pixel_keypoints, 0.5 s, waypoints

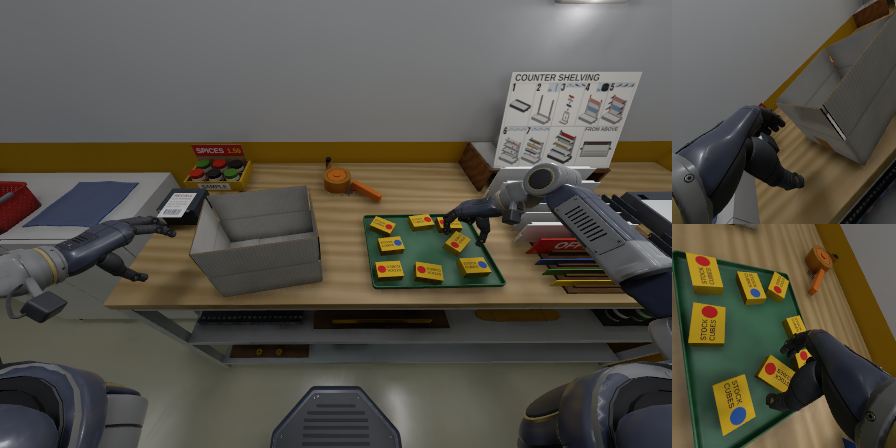R 364 34 641, 12 75 65, -71 -40 59, 69, tips 15 5 124, 23 89 125, 7 89 125, -10 40 66, -21 39 60. L -380 63 470, 13 36 92, -32 90 -31, 84, tips 15 3 125, 21 -96 125, 4 -96 126, -13 -97 122, -28 -97 106. Base. Head 0 47. Camera 567, 0 -67 -74

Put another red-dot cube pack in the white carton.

R628479558629533563608519539t500512500i500489500m500489500r500500500l500500500 L254516500306577502332512498t500500500i500501500m500500500r500500500l500500500 B500500500
